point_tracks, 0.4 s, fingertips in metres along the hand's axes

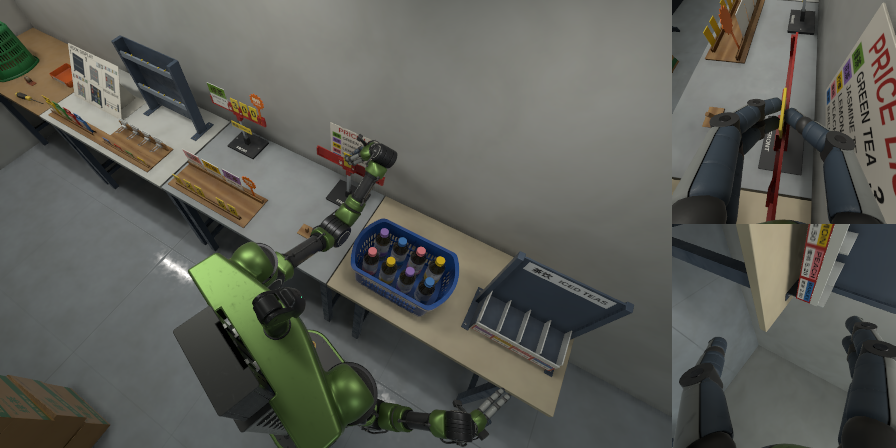R 530 613 1183, 83 -15 54, 15 -87 -47, 126, tips 0 -75 146, 12 74 147, -12 74 147. L 60 -287 1524, -69 7 72, 47 -72 52, 2, tips 0 8 146, 12 -10 146, -12 -10 146. Base. Camera 1442, -1 -52 -86
0: (471.9, 424.0, 1.118)
1: (486.8, 421.2, 1.217)
2: (502.7, 393.6, 1.148)
3 thumb: (0.000, -0.075, 0.146)
4 index: (0.012, 0.074, 0.147)
5 middle: (-0.012, 0.074, 0.147)
10: (370.2, 149.7, 1.437)
11: (350.1, 154.4, 1.530)
12: (347.8, 157.5, 1.519)
13 thumb: (0.000, 0.008, 0.146)
14 index: (0.012, -0.010, 0.146)
15 middle: (-0.012, -0.010, 0.146)
base: (0.000, 0.000, 0.000)

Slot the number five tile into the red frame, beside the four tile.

0: (472.0, 424.0, 1.118)
1: (486.8, 421.2, 1.217)
2: (502.7, 393.6, 1.148)
10: (367.3, 141.1, 1.392)
11: (348.2, 144.5, 1.492)
12: (342.9, 151.6, 1.467)
13 thumb: (0.000, 0.024, 0.146)
14 index: (0.012, -0.022, 0.146)
15 middle: (-0.012, -0.022, 0.146)
